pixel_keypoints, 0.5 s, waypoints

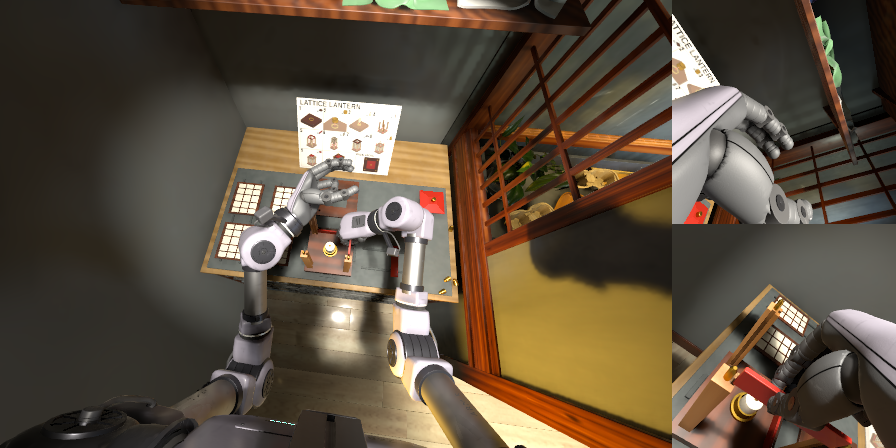R 44 54 720, -3 37 93, -100 -9 0, 0, tips 15 40 125, 21 55 126, 5 55 125, -12 43 55, -28 41 51. L 26 -93 469, 97 -23 -12, 13 83 -54, 51, tips 15 -14 124, 23 -79 126, 5 -80 126, -11 -40 66, -27 -37 60. Base. Camera 949, 0 -36 -93

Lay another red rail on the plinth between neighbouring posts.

R514525680513541654508540654t505532484i499482492m500487493r500500500l500500500 L456451500515451497509411504t500500500i500499500r500500500l500500500 B500500500
